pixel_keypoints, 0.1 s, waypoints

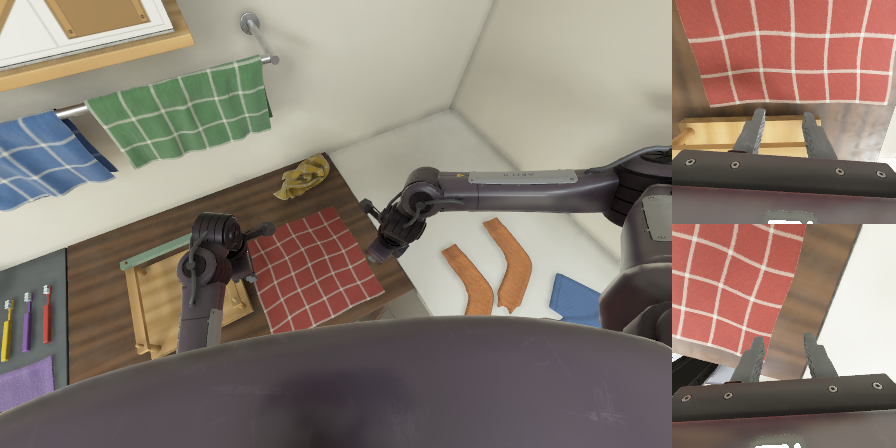R 112 70 720, -9 35 93, 65 -69 32, 44. L -218 115 695, 3 49 87, 36 81 -46, 42. Base. Head -8 60. Camera 1557, 0 -50 -87

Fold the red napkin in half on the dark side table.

R548512528531550520541521524 L398543511418587510413555509 B500500500 E500499
